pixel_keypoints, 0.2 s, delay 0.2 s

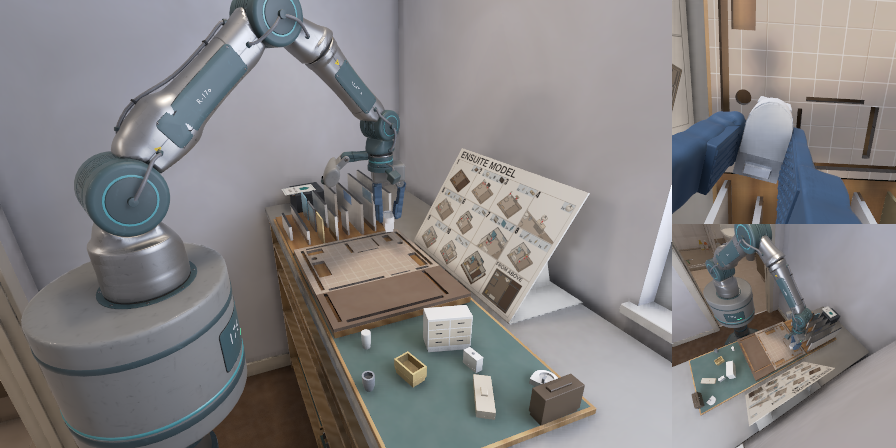R 126 -21 1112, 7 91 40, -99 9 -4, 29. Base. Camera 562, -7 -91 -41

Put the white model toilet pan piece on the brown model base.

R543438538551496540537500534
